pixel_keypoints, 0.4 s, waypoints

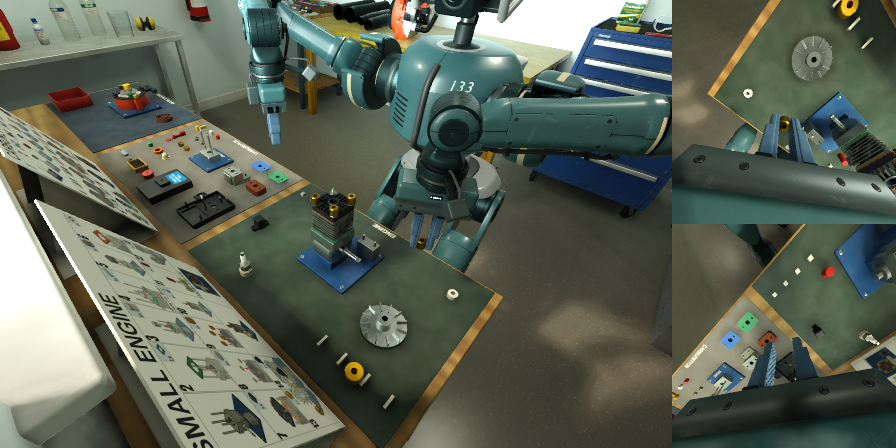R -136 -199 732, -2 75 66, 29 64 -71, 25. L 145 27 550, -2 75 67, -97 -17 17, 15. Base. Camera 528, 2 -75 -67

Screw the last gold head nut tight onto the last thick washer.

R432283501 L527334531513433526530436529 B500500500
